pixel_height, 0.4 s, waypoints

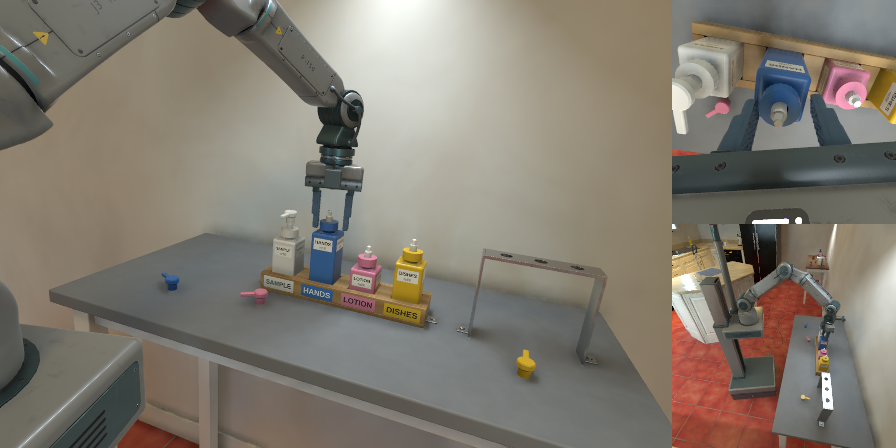R 5 204 776, -1 100 -1, 100 1 -10, 50. Base. Camera 367, 2 26 97, 100 -8 0

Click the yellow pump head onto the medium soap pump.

R331210188499501500500 B500500500
